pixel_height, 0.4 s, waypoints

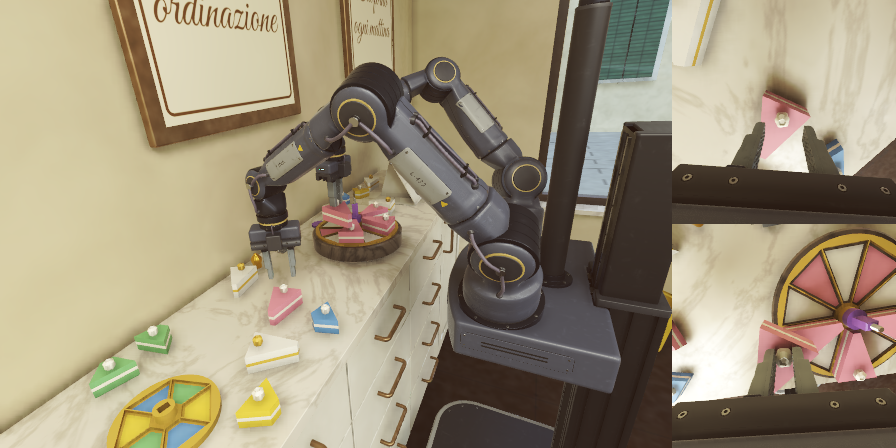R -28 327 961, -2 100 3, 54 -1 84, 18. L -164 419 740, 1 100 0, 100 -1 6, 42. Base. Camera 516, -3 38 92, 100 8 0

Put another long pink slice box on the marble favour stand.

R337174226504502503496 L281271097
